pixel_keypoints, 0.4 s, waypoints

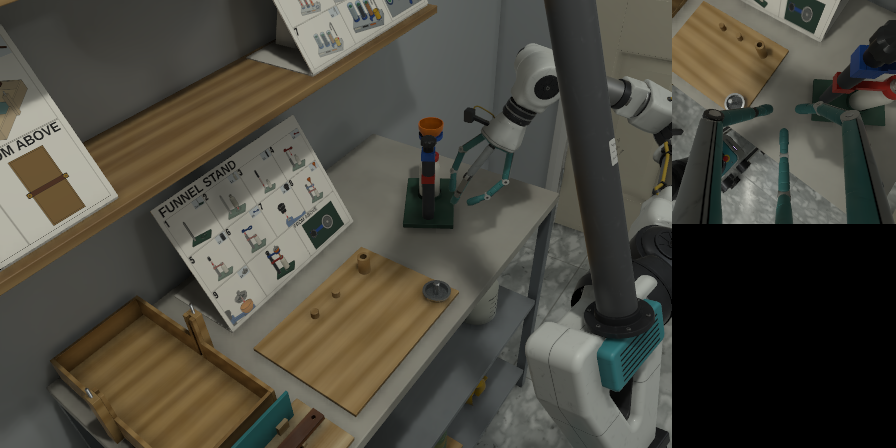R 264 -60 1244, -40 71 57, 53 -33 78, 39, tips 0 -26 199, 23 13 199, -23 13 199. Base. Camera 925, -10 -77 -64

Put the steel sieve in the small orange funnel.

R634459464603534465621531452t500501500i500499500m502499500 B500500500
